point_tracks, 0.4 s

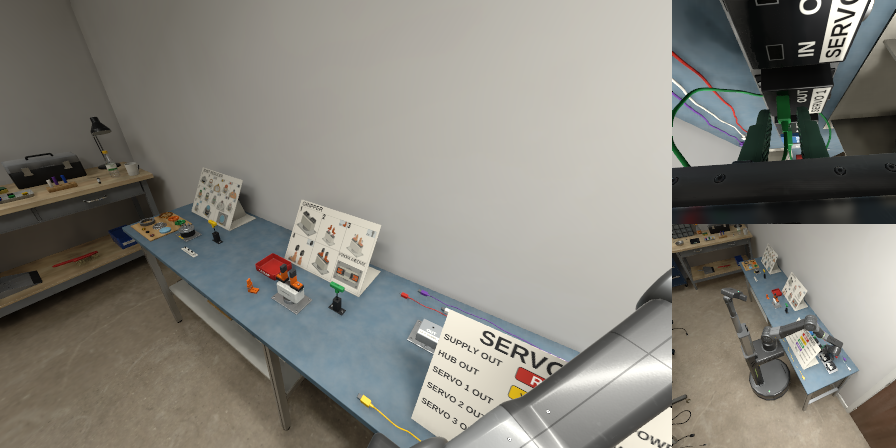R 611 421 637, -55 44 71, -59 40 -70, 25. Base. Camera 755, 0 -87 -50
0: (643.0, 390.6, 0.551)
1: (574.9, 381.2, 0.652)
2: (576.4, 396.6, 0.621)
base: (0.000, 0.000, 0.000)

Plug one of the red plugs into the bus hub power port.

0: (659.7, 376.8, 0.533)
1: (593.4, 379.0, 0.628)
2: (596.4, 394.6, 0.593)
